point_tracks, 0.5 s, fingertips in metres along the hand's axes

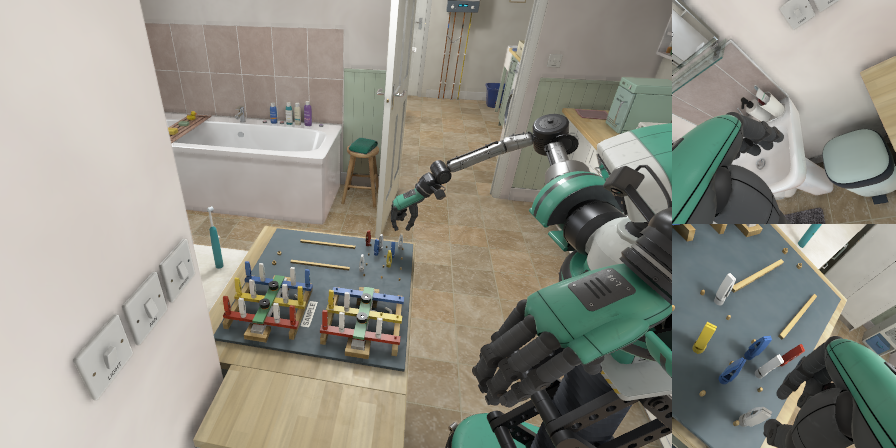R 221 10 1362, 0 85 53, -100 -1 1, 11, tips 15 29 124, 15 66 126, 7 43 74, -10 40 66, -22 39 59. L 209 149 420, -1 84 54, 100 -4 8, 96, tips 15 12 123, 21 -106 124, 4 -106 125, -13 -107 122, -28 -104 102. Base. Camera 831, 1 -85 -53
0: (404.6, 194.3, 1.298)
1: (405.9, 226.2, 1.362)
2: (396.7, 226.1, 1.362)
3 thumb: (0.015, 0.029, 0.124)
4 index: (0.015, 0.066, 0.126)
5 middle: (0.007, 0.043, 0.074)
6 ring: (-0.010, 0.040, 0.066)
7 little: (-0.022, 0.039, 0.059)
10: (575.3, 277.2, 0.356)
11: (591.2, 363.3, 0.425)
12: (483.4, 371.4, 0.416)
13 thumb: (0.015, 0.012, 0.123)
14 index: (0.021, -0.106, 0.124)
15 middle: (0.004, -0.106, 0.125)
16 ring: (-0.013, -0.107, 0.122)
17 little: (-0.028, -0.104, 0.102)
base: (0.000, 0.000, 0.000)

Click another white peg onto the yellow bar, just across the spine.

0: (403.6, 202.0, 1.312)
1: (404.0, 233.2, 1.375)
2: (396.8, 233.1, 1.376)
3 thumb: (0.015, 0.034, 0.124)
4 index: (0.015, 0.060, 0.126)
7 little: (-0.021, 0.039, 0.059)
10: (574.7, 277.3, 0.356)
11: (590.7, 363.4, 0.425)
12: (483.0, 371.5, 0.416)
